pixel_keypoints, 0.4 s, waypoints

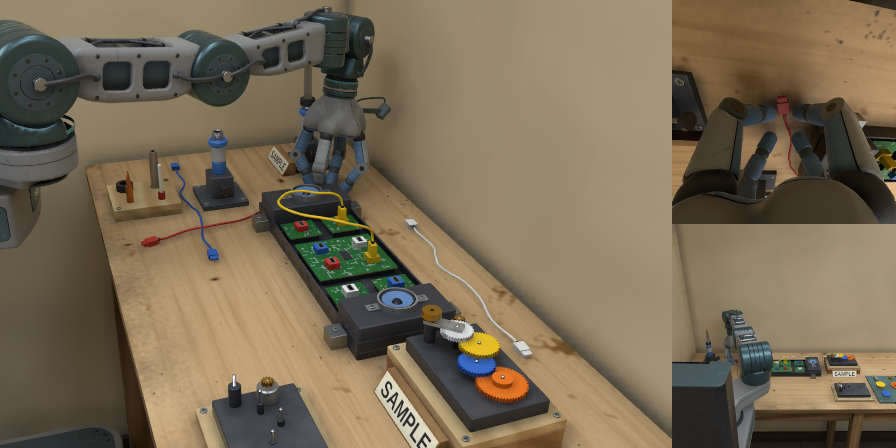R -17 -73 1396, -14 93 33, -27 28 -92, 37, tips 0 -27 157, 29 0 158, 0 28 157, -28 0 157. Base. Camera 1359, 3 -89 -45

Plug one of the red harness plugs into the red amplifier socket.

R499342501493435498486445503t500503501i494500500m500495500r504500500
